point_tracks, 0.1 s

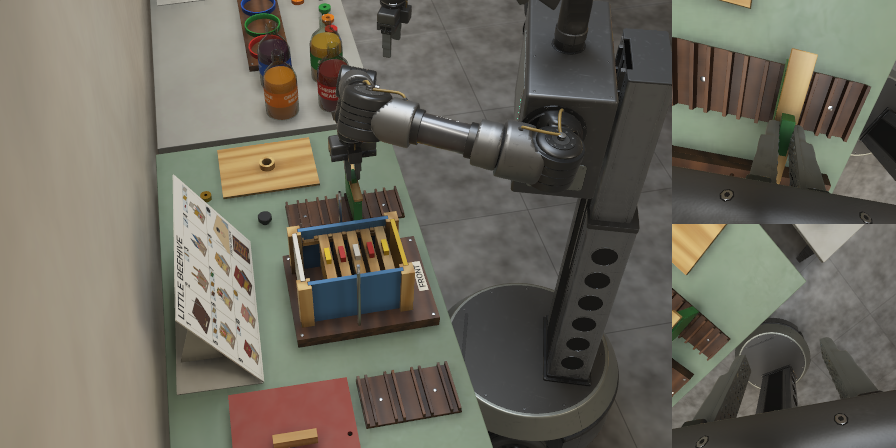R 142 -459 2187, 3 68 73, 34 -70 63, 70. L 42 -123 2148, 3 68 73, 98 -15 10, 11. Base. Camera 2382, -3 -68 -73
0: (391.7, 1.8, 2.099)
1: (385.5, 52.8, 2.159)
2: (395.9, 32.9, 2.215)
10: (351.0, 137.5, 2.060)
11: (358.0, 172.7, 2.149)
12: (345.8, 174.6, 2.146)
base: (0.000, 0.000, 0.000)

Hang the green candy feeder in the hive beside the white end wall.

0: (392.0, 1.7, 2.099)
1: (385.7, 52.7, 2.159)
2: (396.2, 32.9, 2.215)
10: (343.0, 129.0, 2.027)
11: (348.3, 165.5, 2.116)
12: (340.2, 166.7, 2.114)
